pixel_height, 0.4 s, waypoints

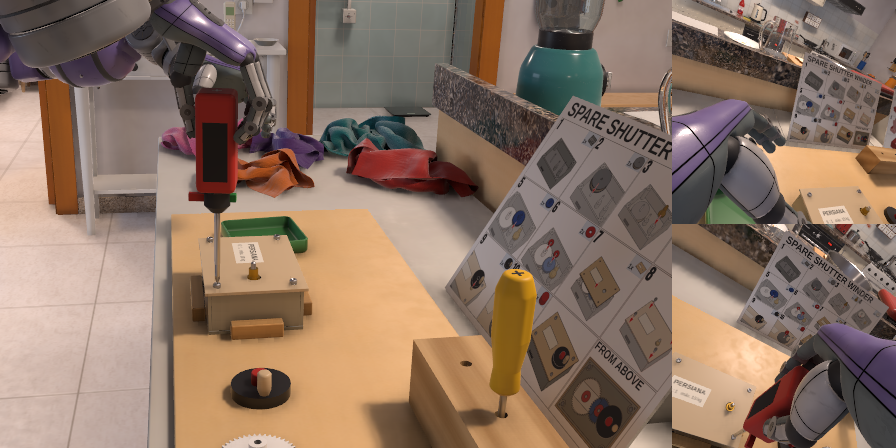R -119 197 856, -3 100 0, 100 3 4, 36, tips 15 20 124, 22 71 126, 4 71 125, -12 71 122. L -140 248 1131, 17 54 -82, -98 1 -19, 85, tips 15 3 125, 21 -97 125, 4 -97 126, -13 -97 122. Base. Camera 445, 1 33 94, 100 -3 0

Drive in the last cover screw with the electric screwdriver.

R218133241500500500485t503543483i498475492m500487496r501493499 L230118198500500500499t500499500i500500501m500500500r500500500 B500500500
